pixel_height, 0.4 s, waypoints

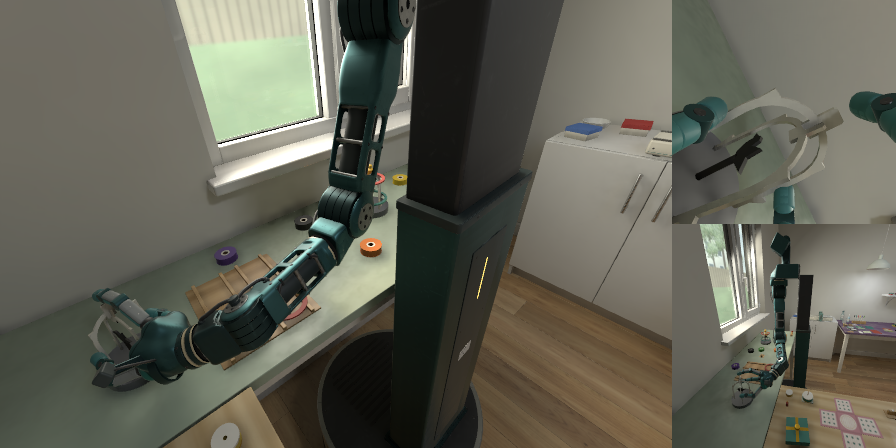R -391 382 335, -91 0 41, 36 -50 79, 98, tips 0 -56 152, 54 31 152, -46 27 153. Base. Camera 481, -4 53 84, 100 8 0

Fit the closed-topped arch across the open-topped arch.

R117326097501500500485t500520498i500500500m520488497 B500500500
